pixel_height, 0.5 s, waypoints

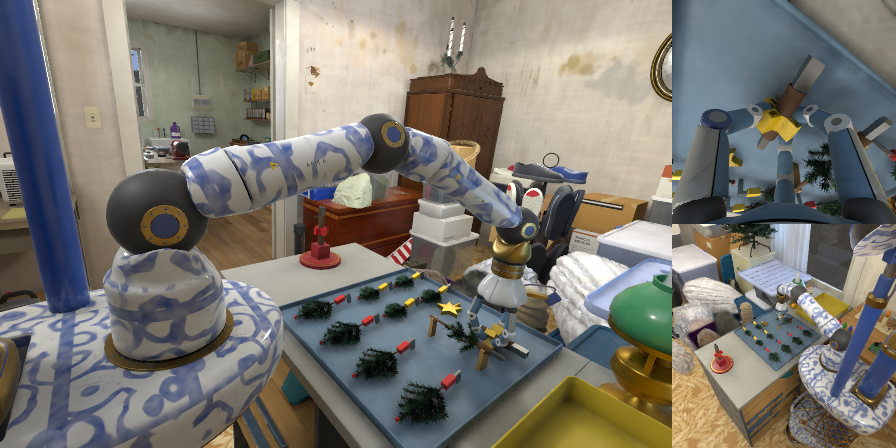R 360 423 607, 0 100 -1, -81 0 -59, 22, tips 0 -24 145, 12 10 146, -14 10 145. Base. Camera 456, 1 29 96, 100 -5 0

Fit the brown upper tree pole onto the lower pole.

R497311091500500500485t500518492i483483486m516485488 B500500500
